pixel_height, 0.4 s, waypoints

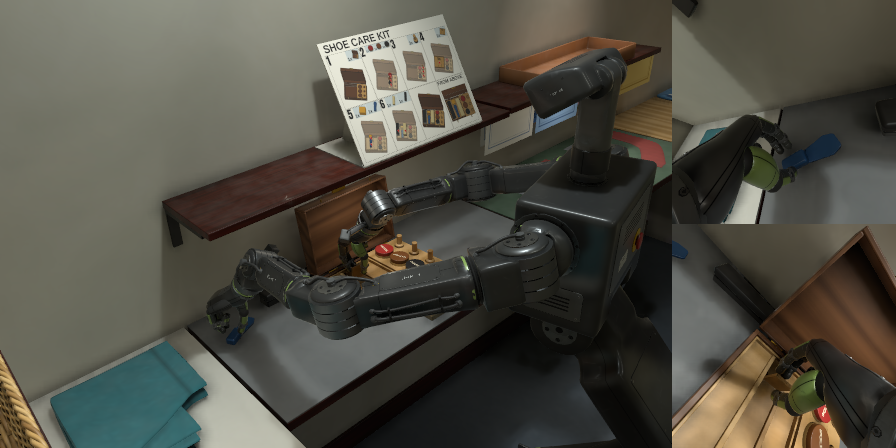R 1 850 1308, 15 99 1, -70 9 71, 24, tips 15 27 125, 24 66 126, 7 66 126, -10 41 66, -21 39 60. L -299 877 1124, 0 100 0, 96 0 -30, 26, tips 15 -27 125, 24 -67 125, 6 -68 125, -10 -40 66, -21 -39 60. Base. Camera 913, -3 48 88, 100 6 0

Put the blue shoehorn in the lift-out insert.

R360261080509497509499t500500500i500500500m500501500r500500500l500500500 L231326036500500500499t500500500i500500500m500500500r500500500l500500499
